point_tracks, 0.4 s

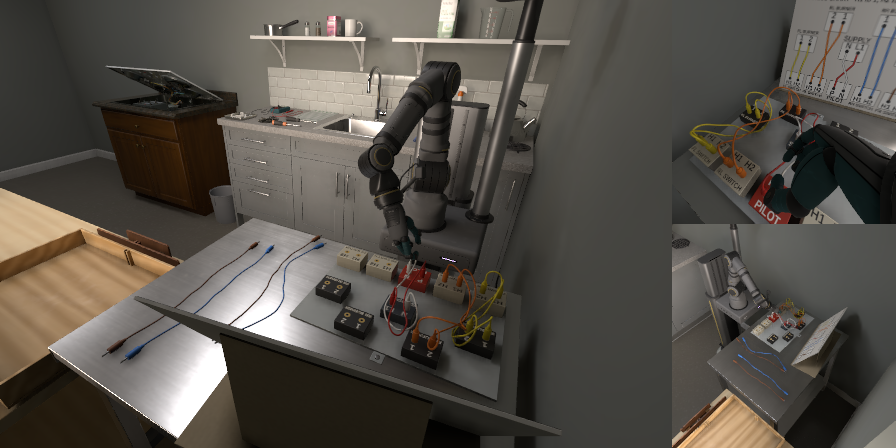R 182 57 736, 63 63 45, -30 73 -61, 11, tips 14 23 90, 14 56 91, 5 36 62. Base. Camera 621, 1 -87 -49
0: (387.2, 213.8, 0.682)
1: (418.6, 243.5, 0.745)
2: (416.6, 254.4, 0.726)
3: (0.014, 0.023, 0.090)
4: (0.014, 0.056, 0.091)
5: (0.005, 0.036, 0.062)
base: (0.000, 0.000, 0.000)

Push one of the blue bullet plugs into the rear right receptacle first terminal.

0: (318.7, 198.8, 0.732)
1: (344.4, 230.0, 0.811)
2: (333.5, 236.8, 0.810)
3: (0.014, 0.022, 0.090)
4: (0.014, 0.057, 0.091)
